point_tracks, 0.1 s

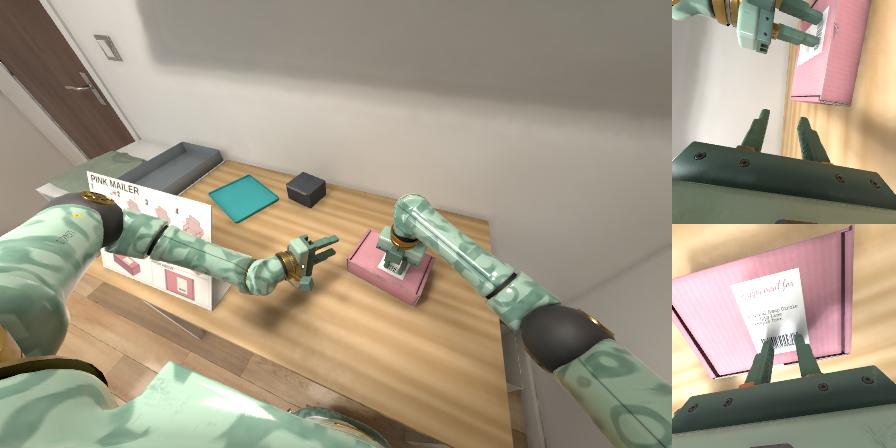R 162 119 625, 0 68 73, 84 39 -37, 30. L -11 60 614, 78 -27 56, -17 77 62, 40. Base. Head 18 47. Camera 616, 0 -68 -73
0: (402.6, 238.7, 0.537)
1: (384.9, 261.6, 0.634)
2: (401.7, 269.9, 0.616)
10: (291.9, 261.3, 0.547)
11: (329.2, 252.6, 0.632)
12: (332.8, 237.1, 0.595)
base: (0.000, 0.000, 0.000)
head: (0.311, 0.818)

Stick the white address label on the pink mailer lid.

0: (404.0, 236.3, 0.530)
1: (385.9, 259.9, 0.627)
2: (402.9, 268.2, 0.608)
10: (285.3, 253.8, 0.542)
11: (323.9, 246.1, 0.628)
12: (327.1, 230.1, 0.590)
head: (0.308, 0.819)
